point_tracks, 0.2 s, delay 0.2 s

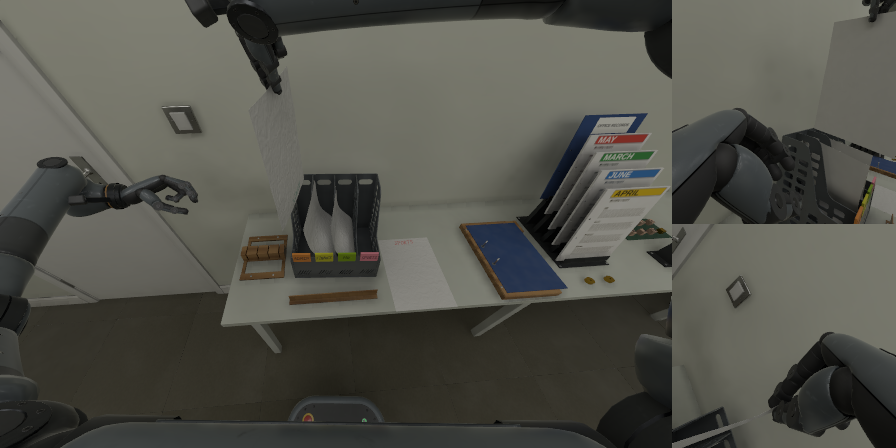R -115 -254 407, 10 43 90, -56 -72 41, 0, tips 14 42 123, 24 49 124, 6 45 64, -14 43 56. L -401 -54 603, 80 51 31, -44 86 -25, 22, tips 16 -27 123, 25 -66 124, 6 -66 125, -13 -40 66. Base. Head 1 48. Camera 742, 0 -67 -74
0: (240.5, -5.9, 0.299)
1: (274.3, 85.9, 0.403)
2: (269.4, 80.7, 0.411)
3: (0.014, 0.042, 0.123)
4: (0.024, 0.049, 0.124)
5: (0.006, 0.045, 0.064)
6: (-0.014, 0.043, 0.056)
10: (137.9, 177.4, 0.565)
11: (181.2, 209.5, 0.598)
12: (190.8, 196.4, 0.608)
13: (0.016, -0.027, 0.123)
14: (0.025, -0.066, 0.124)
15: (0.006, -0.066, 0.125)
16: (-0.013, -0.040, 0.066)
base: (0.000, 0.000, 0.000)
head: (0.010, 0.836)

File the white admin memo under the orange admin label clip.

0: (242.8, 4.6, 0.314)
1: (274.1, 90.9, 0.417)
2: (268.8, 86.1, 0.425)
3: (0.018, 0.056, 0.119)
4: (0.023, 0.035, 0.118)
6: (-0.013, 0.042, 0.057)
10: (137.9, 177.4, 0.565)
11: (181.2, 209.5, 0.598)
12: (190.7, 196.4, 0.608)
16: (-0.013, -0.040, 0.067)
